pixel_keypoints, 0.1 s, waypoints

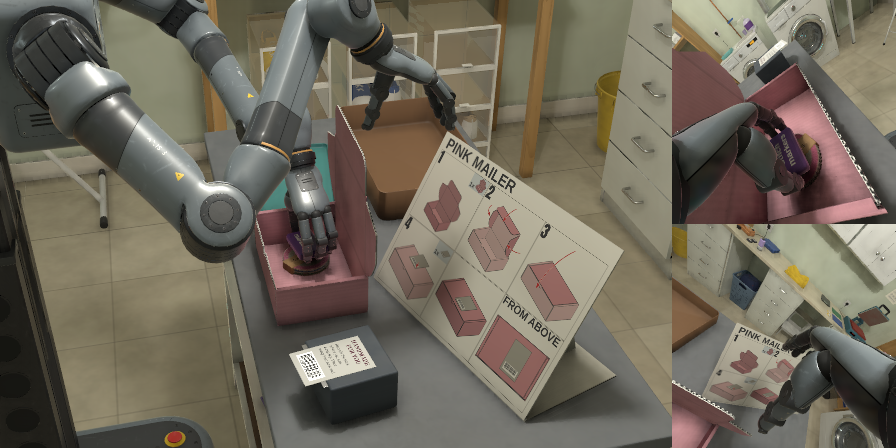R 108 -164 1437, 1 83 55, 97 -13 19, 96, tips 17 -13 122, 29 106 123, 6 107 125, -18 107 121. L -59 32 1725, 1 83 55, -39 -51 77, 70, tips 17 -5 124, 28 -91 124, 6 -92 124, -16 -87 121. Base. Camera 1044, -1 -83 -56

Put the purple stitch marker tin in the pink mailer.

R571233500532347500604335500t500500500 L466451505461517501475549508t501483500i499511500m500503501r500501500 B501500500
